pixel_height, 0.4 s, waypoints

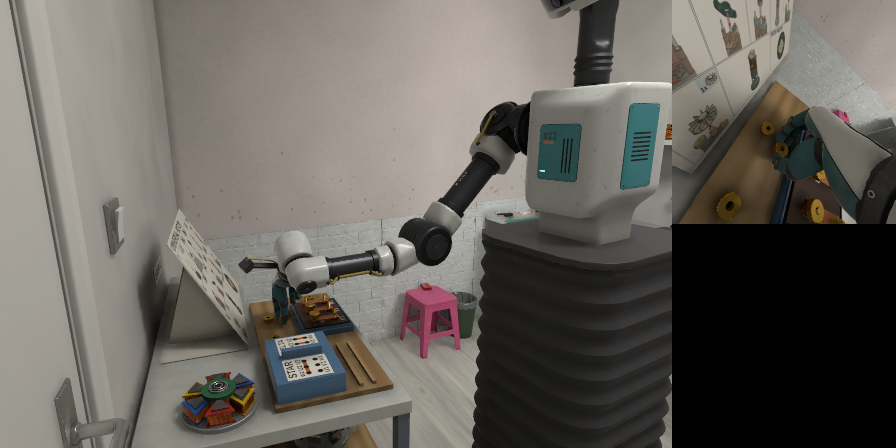R -144 457 972, 0 100 0, -29 0 96, 19, tips 16 30 123, 24 63 125, 6 64 125, -10 40 64, -21 39 58. Base. Camera 493, -1 23 97, 100 3 0

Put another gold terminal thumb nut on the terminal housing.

R286297083500455500485t500505499i499497499m500496499r500500495l500500497 B500499500
